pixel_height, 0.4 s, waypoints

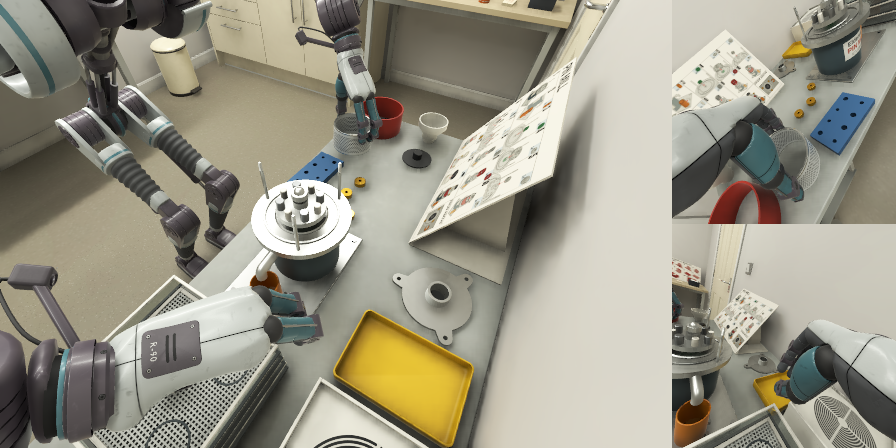R -62 360 135, 36 88 32, 89 -43 16, 15, tips 21 40 153, 30 76 154, 6 75 154. L 47 458 703, 0 100 -1, -50 1 87, 96, tips 21 3 154, 30 -114 155, 6 -114 155. Base. Camera 540, 0 77 63, 100 -1 0

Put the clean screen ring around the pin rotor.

R280328180500500500501t500500500i500500500m500500500 L347111153500500500485t499489502i499509500m500503500 B500500500
